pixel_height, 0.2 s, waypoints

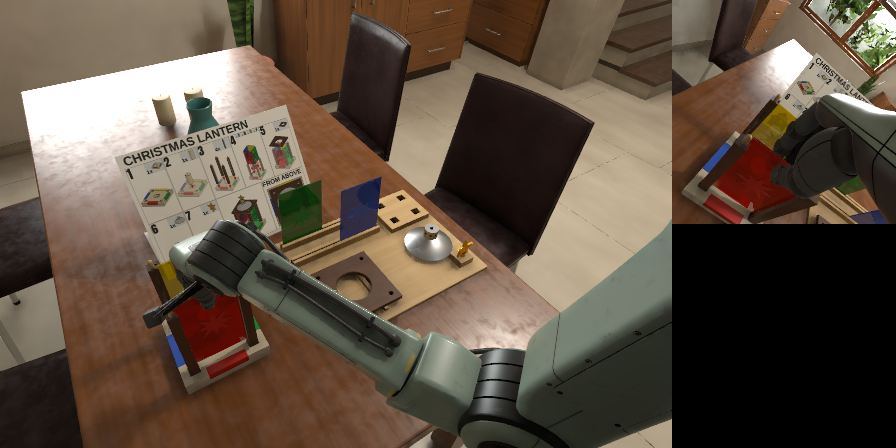R -209 588 438, -3 100 8, -57 -8 82, 0, tips 19 47 149, 31 64 150, 8 63 150, -13 52 68. Base. Camera 809, 1 69 72, 100 -1 0

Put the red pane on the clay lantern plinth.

R206302203500500501500t500514495i499494498m499492496r500500500 B500500500
